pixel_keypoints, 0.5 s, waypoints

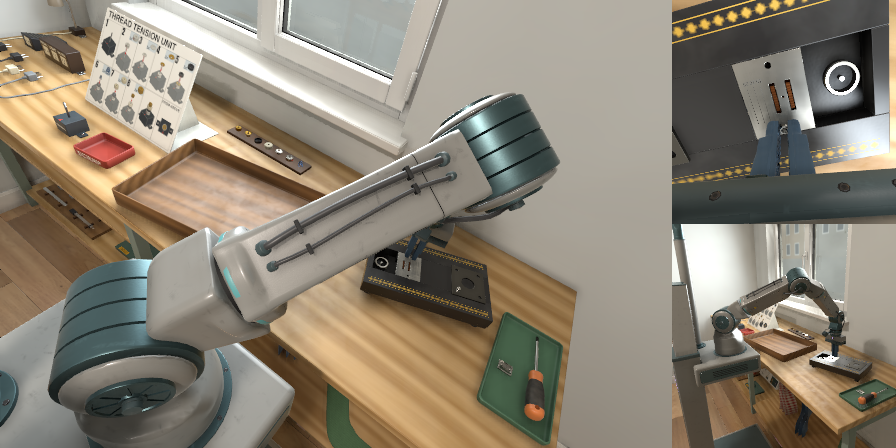R 186 71 840, -18 70 69, -91 -38 15, 7. Base. Camera 662, 18 -70 -69

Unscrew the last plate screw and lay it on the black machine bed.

R593490500577540508571545491 B500500500
